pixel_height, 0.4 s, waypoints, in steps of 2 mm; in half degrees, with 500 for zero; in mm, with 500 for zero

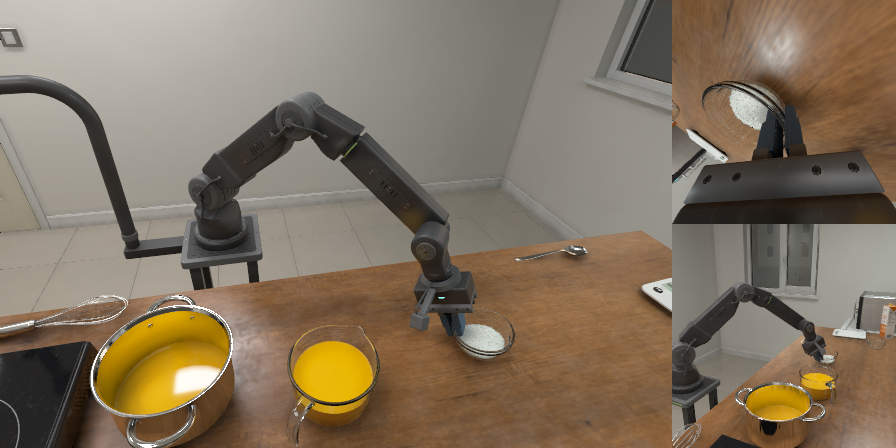R 249 549 488, 39 90 -19, -81 43 38, 7. Camera 1487, 2 56 83, 100 -4 0

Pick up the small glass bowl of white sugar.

R450302500500503500493
